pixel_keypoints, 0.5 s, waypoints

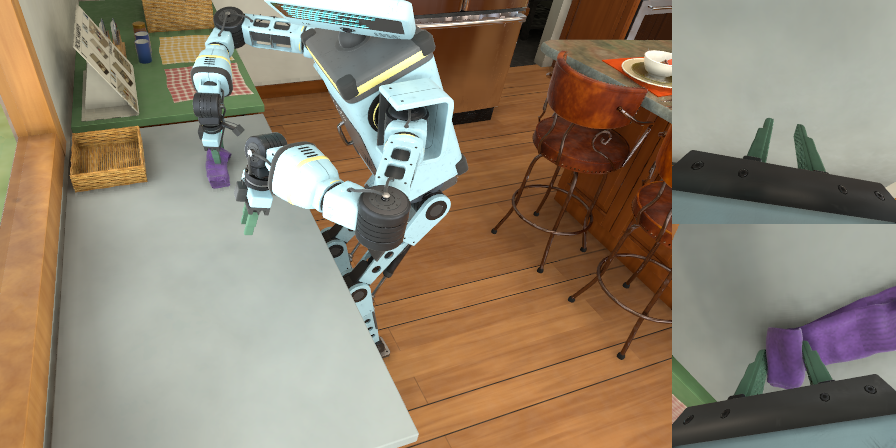R -373 -225 1621, -4 55 84, -4 84 -55, 45. L -210 2 1206, -30 77 56, 30 64 -71, 30. Base. Camera 1741, 5 -75 -65

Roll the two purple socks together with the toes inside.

R376359493384384494381405500 L422438500 B500500500
